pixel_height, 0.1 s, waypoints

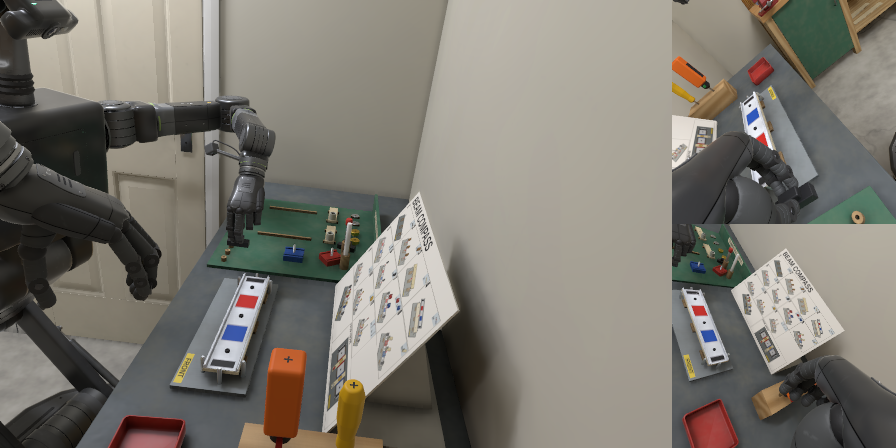R -218 281 387, 0 100 0, 84 0 54, 64, tips 14 7 124, 21 86 126, 4 87 126, -13 87 122, -27 89 109. L -171 492 925, 0 100 1, 4 -1 100, 7, tips 15 -36 124, 23 -58 126, 6 -58 125, -10 -42 56, -22 -42 51. Base. Camera 593, 5 43 90, 99 -11 0

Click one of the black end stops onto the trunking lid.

R092285312500500500501t500500500i500500500m500501500r500501500l500500500 L233256102499500499493t502487496i499507497m500506497r500500500l500500500 B500500500
